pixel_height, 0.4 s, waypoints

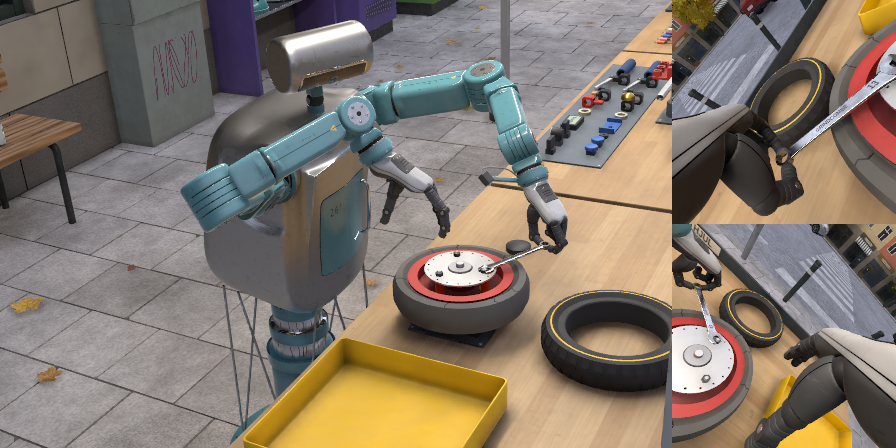R 84 754 1524, 0 100 0, 88 0 -48, 96, tips 15 -12 123, 21 106 124, 4 106 125. L 355 908 1668, 0 100 0, -52 0 85, 6, tips 18 -32 106, 18 -61 108, 6 -45 63. Base. Camera 1020, -3 44 90, 100 8 0

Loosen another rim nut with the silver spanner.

R413222265500500500500t500500500i500500500 L513239112500444500494t500496498i501508497m500500500 B500500500
